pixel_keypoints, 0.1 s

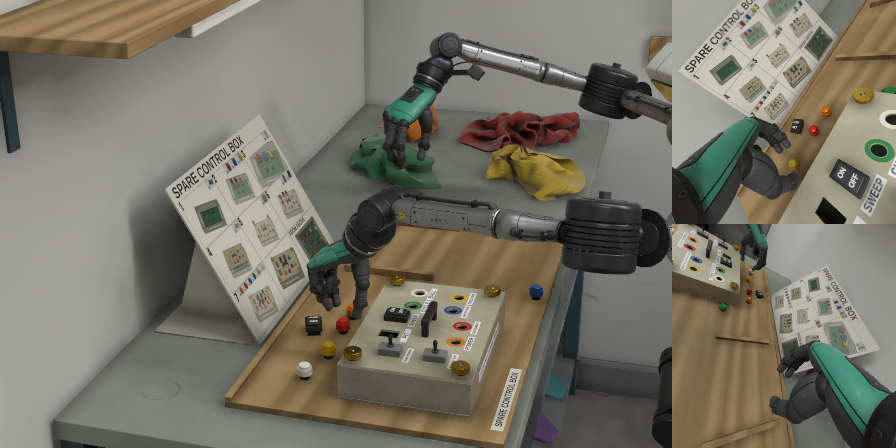R 144 -128 2154, 2 92 39, -77 26 -58, 37, tips 15 21 124, 23 72 125, 6 73 125, -10 40 66, -21 39 60. L 13 128 1760, 4 93 38, 71 24 -66, 38, tips 15 -21 124, 24 -73 126, 6 -73 125, -10 -40 66, -21 -39 60. Base. Camera 898, -2 -92 -38

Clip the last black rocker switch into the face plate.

R573311500585394501561405499t500500500i500500500m500501500r500500500l500500499 L492516521509623525479614516t500500500m500501500r500500499l500500500 B500500500
